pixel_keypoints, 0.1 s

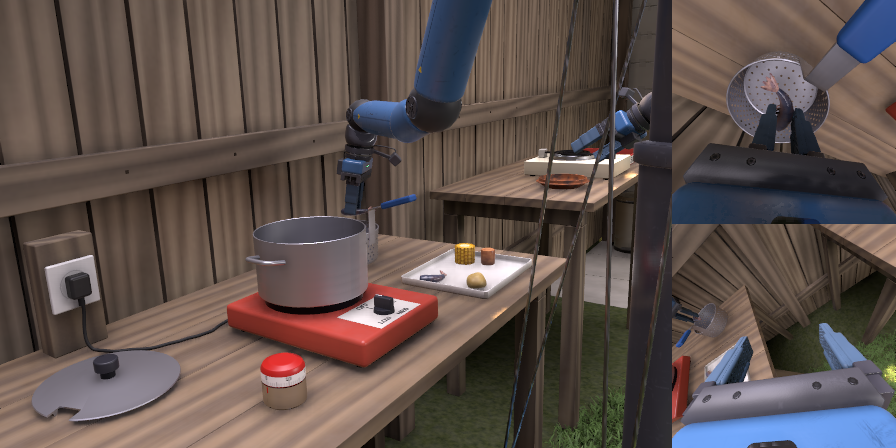R 625 -180 1447, -59 47 66, 79 14 60, 94. L 41 -40 1430, -10 95 29, -33 24 -91, 23. Base. Camera 423, -6 -97 -23

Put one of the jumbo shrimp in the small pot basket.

R794348500 L521412502513486504517481499 B500500500
